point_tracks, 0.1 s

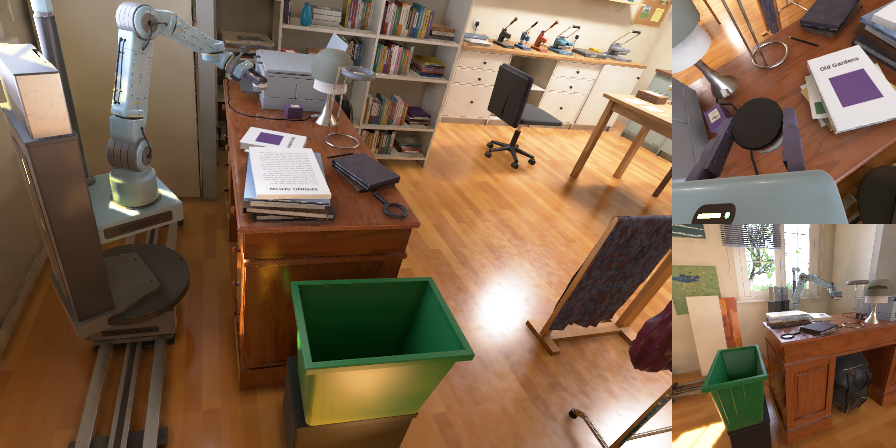R -304 -545 1584, 82 55 15, -21 53 -82, 54. Base. Camera 1466, 15 -81 -56
0: (228.8, 61.6, 1.566)
1: (259.1, 78.4, 1.614)
2: (252.0, 83.2, 1.554)
base: (0.000, 0.000, 0.000)

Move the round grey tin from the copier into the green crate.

0: (228.4, 61.4, 1.565)
1: (258.4, 78.5, 1.609)
2: (252.3, 82.7, 1.557)
base: (-0.030, -0.054, -0.059)
